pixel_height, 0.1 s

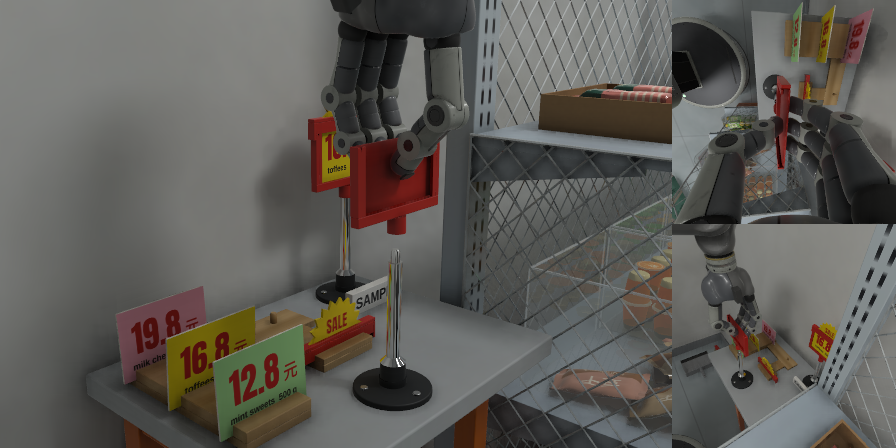R 54 121 655, -7 99 7, -72 -10 69, 0, tips 0 -11 175, 30 10 178, 0 9 177, -30 9 178. Base. Camera 363, 0 28 96, 100 0 0

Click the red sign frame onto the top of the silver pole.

R394151242499500499500t500520490i500489495m500489495r500490496
